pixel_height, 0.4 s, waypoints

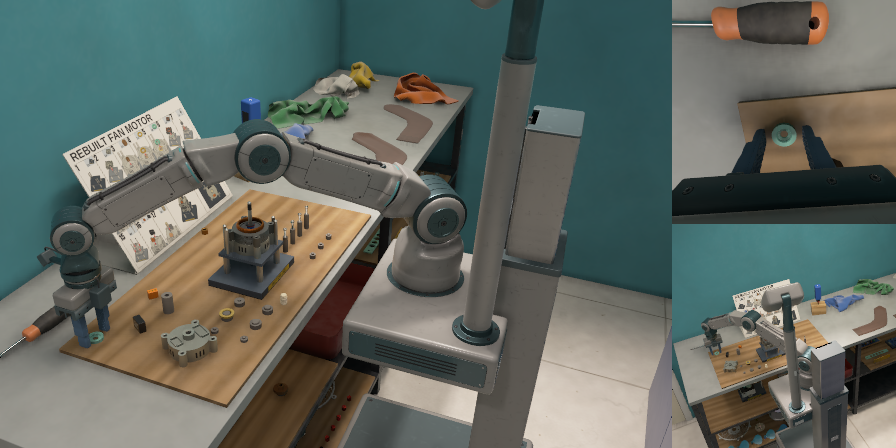R -442 802 986, 1 100 0, 38 0 92, 44. Base. Camera 827, 1 49 87, 100 -2 0

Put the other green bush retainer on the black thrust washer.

R093332024500500500480 B500500500
